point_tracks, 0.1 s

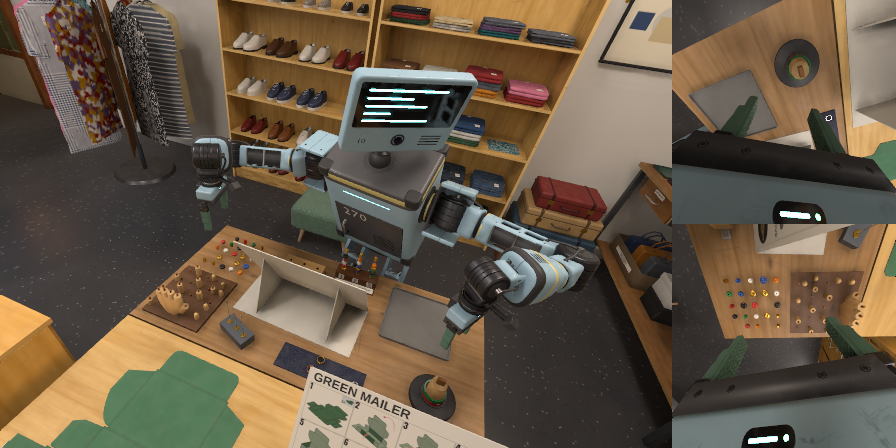R -382 -28 1047, -10 79 61, -14 59 -79, 110. L 299 281 821, -10 80 60, -80 29 -53, 71. Base. Camera 1703, 10 -79 -60
0: (210.8, 181.7, 0.974)
1: (224.1, 203.1, 1.098)
2: (206.5, 226.3, 0.995)
10: (470.9, 303.9, 0.749)
11: (442.9, 343.7, 0.797)
12: (464.8, 326.6, 0.845)
base: (0.000, 0.000, 0.000)

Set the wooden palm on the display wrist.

0: (210.8, 181.6, 0.974)
1: (224.1, 203.1, 1.098)
2: (206.5, 226.3, 0.995)
10: (470.9, 304.0, 0.749)
11: (442.9, 343.8, 0.797)
12: (464.8, 326.6, 0.845)
base: (0.000, -0.004, 0.002)
